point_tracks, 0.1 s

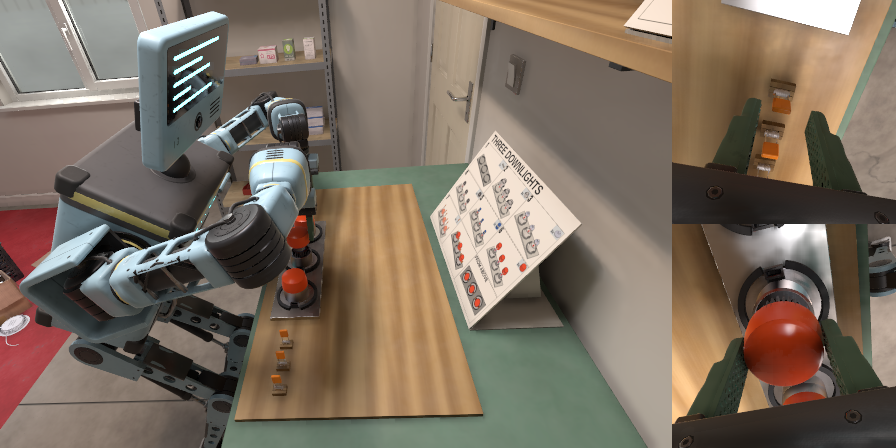R -95 29 908, 8 82 57, -100 5 6, 56. L -100 -94 1123, 7 81 58, -100 5 6, 36. Base. Camera 643, -8 -82 -57
0: (289.6, 192.9, 0.840)
1: (312.0, 233.8, 0.906)
2: (281.6, 235.4, 0.911)
10: (297.2, 156.6, 1.054)
11: (293.4, 192.9, 1.125)
12: (311.5, 192.0, 1.122)
base: (0.000, 0.000, 0.000)

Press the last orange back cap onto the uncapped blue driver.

0: (289.8, 192.9, 0.839)
1: (310.1, 234.0, 0.906)
2: (283.7, 235.3, 0.910)
10: (297.3, 156.8, 1.054)
11: (293.4, 193.1, 1.125)
12: (311.5, 192.1, 1.122)
